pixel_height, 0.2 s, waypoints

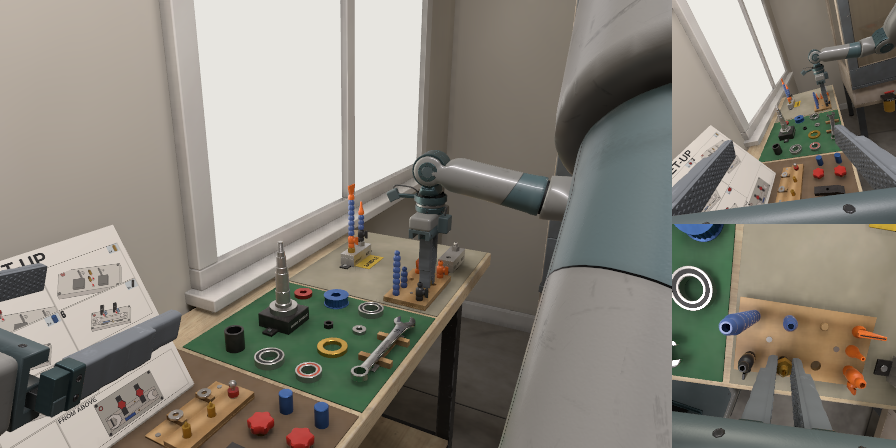R 201 483 1048, 0 100 0, 50 0 87, 18. L -208 196 388, 25 22 94, 94 19 -29, 128. Base. Camera 525, 0 31 95, 100 1 0

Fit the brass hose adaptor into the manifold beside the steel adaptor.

R431260078500500500482 L095302329500500500500 B500500500
